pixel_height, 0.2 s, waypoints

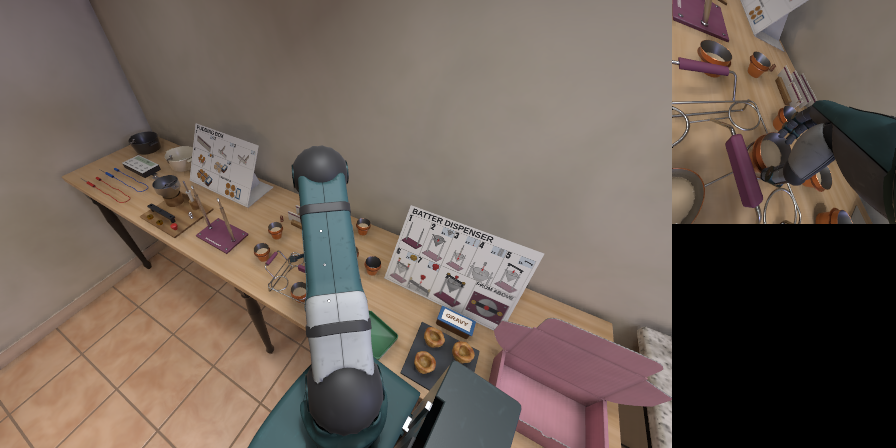R -75 838 653, 0 100 0, -14 1 99, 50, tips 15 10 125, 22 76 125, 4 75 125. Base. Head -52 45. Camera 935, 0 71 71, 100 0 0

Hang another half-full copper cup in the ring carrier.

R315261079500501500486t501513499i500491499m501497499 B499500500 E500500
